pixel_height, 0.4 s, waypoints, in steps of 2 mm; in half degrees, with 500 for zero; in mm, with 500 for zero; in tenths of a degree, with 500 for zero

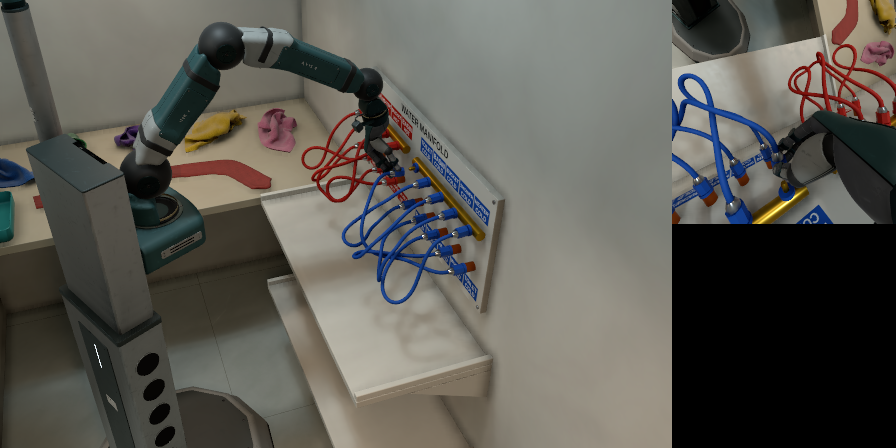R 143 932 1498, 61 70 -37, -38 67 64, 13, tips 11 38 123, 22 67 129, 2 65 130. Base. Camera 2046, 0 59 81, 100 0 0

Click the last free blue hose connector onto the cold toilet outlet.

R395167558498494499488t507534481i499480495m502481493 B500500500
